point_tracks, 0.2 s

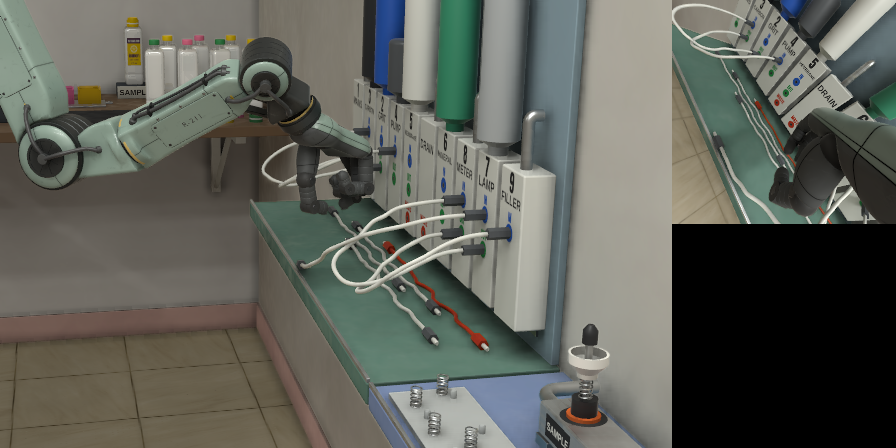R -1 -16 1685, 6 97 23, 76 -20 62, 13, tips 22 34 129, 23 79 131, 8 52 89, -13 48 80. Camera 552, 2 -96 -26
0: (329.3, 133.1, 1.657)
1: (325.8, 214.1, 1.675)
2: (342.4, 210.0, 1.695)
3: (0.022, 0.034, 0.129)
4: (0.023, 0.079, 0.131)
5: (0.008, 0.052, 0.089)
6: (-0.013, 0.048, 0.080)

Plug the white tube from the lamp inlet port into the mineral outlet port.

0: (316.8, 150.2, 1.684)
1: (308.1, 227.6, 1.714)
2: (327.1, 224.2, 1.729)
5: (0.008, 0.052, 0.090)
